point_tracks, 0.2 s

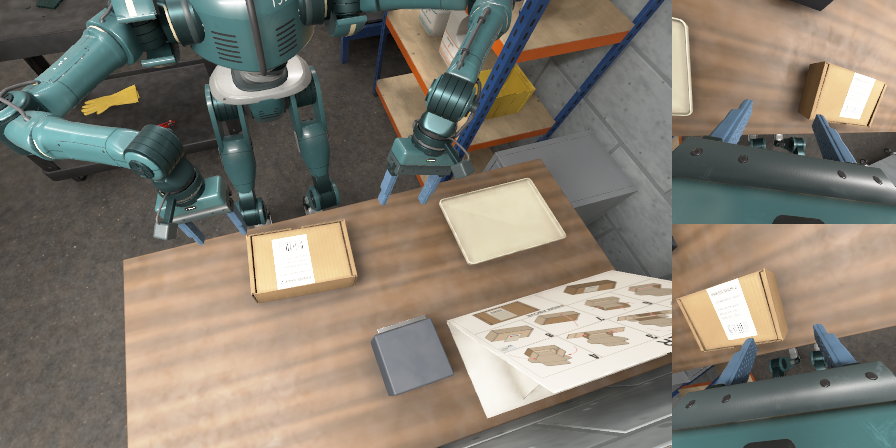R -219 15 670, 19 56 81, -97 23 6, 75. L 134 -53 694, -22 69 69, -94 4 -33, 80. Base. Camera 1623, 2 -45 -89
0: (186.5, 191.0, 0.574)
1: (243.5, 225.4, 0.667)
2: (196.0, 236.8, 0.673)
10: (427.2, 144.6, 0.611)
11: (380.3, 196.4, 0.678)
12: (424.8, 195.9, 0.711)
base: (0.000, 0.000, 0.000)

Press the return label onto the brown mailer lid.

0: (141.8, 190.6, 0.559)
1: (211.1, 226.8, 0.643)
2: (162.4, 241.1, 0.656)
10: (427.2, 144.6, 0.612)
11: (380.4, 196.5, 0.678)
12: (424.8, 195.9, 0.711)
